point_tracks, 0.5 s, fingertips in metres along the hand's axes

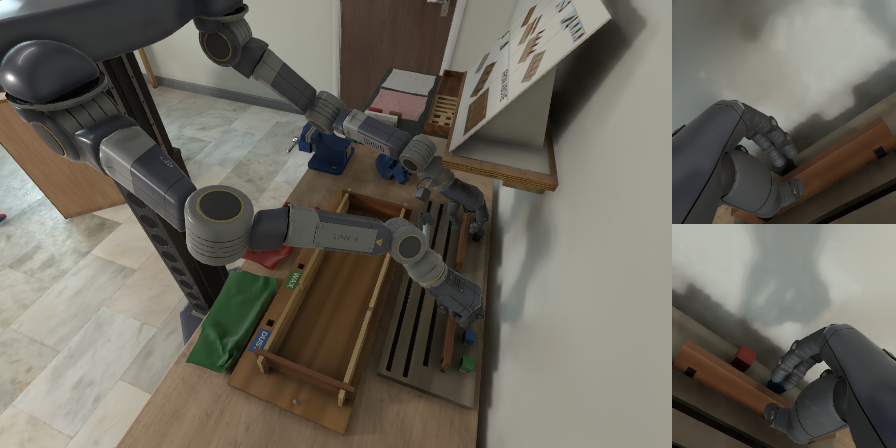R 249 183 690, 11 71 70, 93 17 -32, 20, tips 15 29 124, 23 64 125, 6 64 125, -10 40 66, -21 39 60. L 338 5 857, 22 72 65, -91 -9 41, 19, tips 15 -30 125, 23 -64 125, 6 -64 125, -10 -40 66, -22 -39 59. Base. Camera 720, 1 -68 -74
0: (462.9, 276.4, 0.606)
1: (443.8, 308.0, 0.696)
2: (463.9, 312.8, 0.684)
3 thumb: (0.015, 0.029, 0.124)
4 index: (0.023, 0.064, 0.125)
5 middle: (0.006, 0.064, 0.125)
6 ring: (-0.010, 0.040, 0.066)
7 little: (-0.021, 0.039, 0.060)
10: (466.5, 188.6, 0.779)
11: (456.8, 224.4, 0.865)
12: (473.0, 225.8, 0.849)
13 thumb: (0.015, -0.030, 0.125)
14 index: (0.023, -0.064, 0.125)
15 middle: (0.006, -0.064, 0.125)
16 ring: (-0.010, -0.040, 0.066)
17 little: (-0.022, -0.039, 0.059)
base: (0.000, 0.000, 0.000)

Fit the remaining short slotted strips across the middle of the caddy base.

0: (464.9, 278.5, 0.607)
1: (446.0, 310.0, 0.697)
2: (466.1, 314.8, 0.684)
3 thumb: (0.016, 0.029, 0.124)
6 ring: (-0.010, 0.040, 0.065)
10: (467.7, 189.9, 0.779)
11: (458.1, 225.7, 0.865)
12: (474.3, 227.0, 0.849)
14 index: (0.023, -0.063, 0.125)
15 middle: (0.005, -0.064, 0.125)
17 little: (-0.021, -0.039, 0.059)
